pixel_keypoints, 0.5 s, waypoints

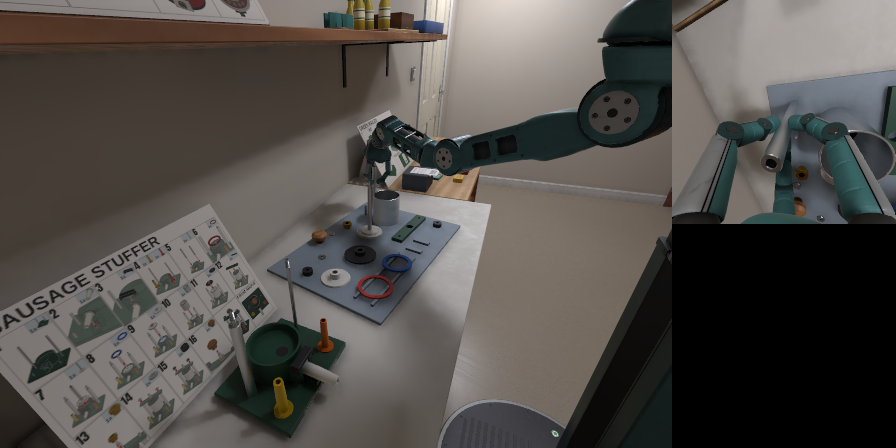R 142 -166 1204, -1 75 67, 25 65 -72, 12, tips 0 -14 152, 12 7 153, -13 8 152. Base. Camera 1414, -5 -88 -47

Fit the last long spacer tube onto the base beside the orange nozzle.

R540379490537421488538425495t500510495i486491492m514493492 B500500500
